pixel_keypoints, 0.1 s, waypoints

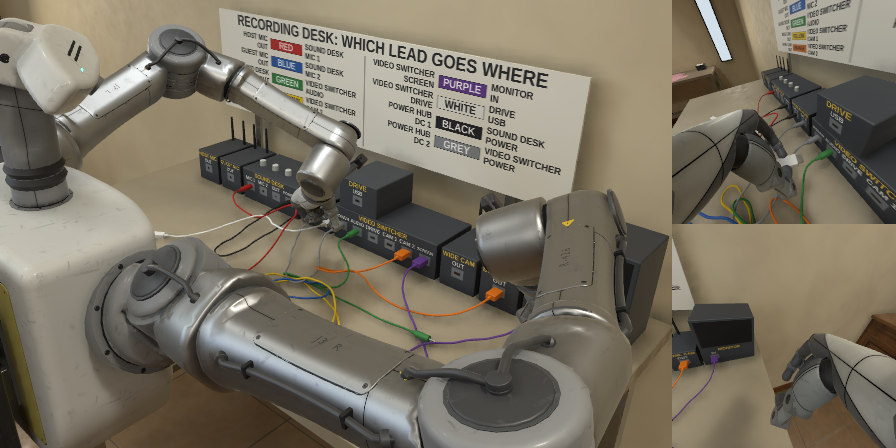R 285 126 895, -6 62 79, 99 -5 11, 10, tips 17 32 122, 18 69 124, 7 47 80, -11 43 71. L -16 0 1423, 33 69 65, 64 35 -69, 3, tips 17 -37 122, 19 -63 123, 7 -49 67, -11 -46 60. Base. Camera 1609, 0 -89 -45

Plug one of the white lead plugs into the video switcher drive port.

R743562501700641500724639501t500500500m500500500r500500500 L502471520520528525513525521t502479491i504519489m500501501r500501501 B500499500
